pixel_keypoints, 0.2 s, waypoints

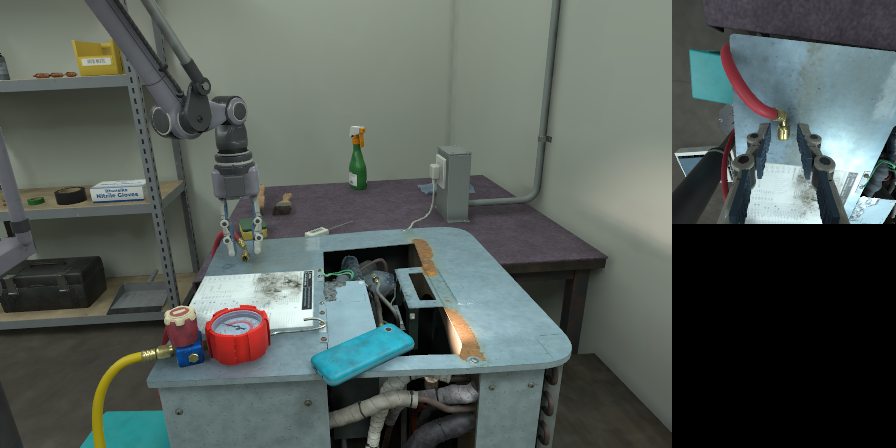R -168 36 831, 5 94 32, 99 -9 12, 31. Camera 332, -5 -94 -33

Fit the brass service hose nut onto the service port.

R401440504395537504422533504
